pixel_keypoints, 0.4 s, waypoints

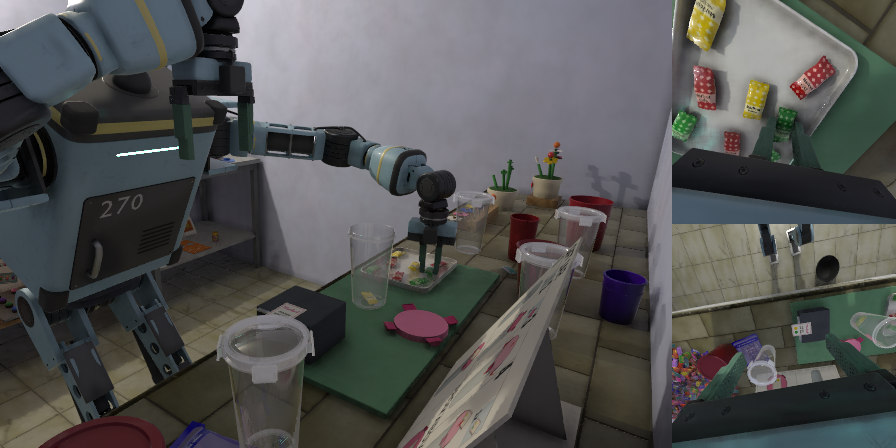R -175 -115 648, -2 96 29, 50 -24 83, 110. L 231 109 1081, -2 96 29, 94 11 -33, 23. Base. Camera 450, 2 -96 -29

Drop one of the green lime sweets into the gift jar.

R377256500 L581424417585503420570500419 B500500500
